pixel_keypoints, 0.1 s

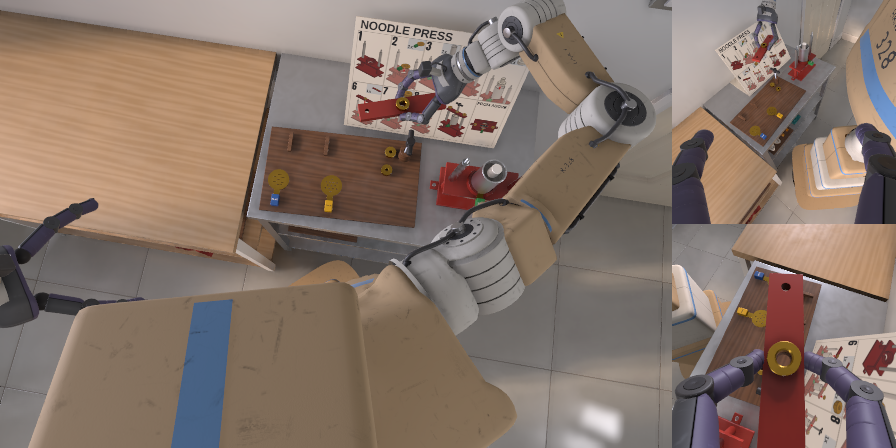R 142 -250 915, -60 25 76, -16 -97 19, 29, tips 0 -23 145, 0 22 146. L -293 40 561, 67 -26 70, 50 85 -16, 126, tips 0 75 146, 0 -74 147. Base. Camera 1921, 0 -19 -98

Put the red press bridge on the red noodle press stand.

R613280501569333502566310499t500526489i500462480 L167593499302616500255471500 B485484443
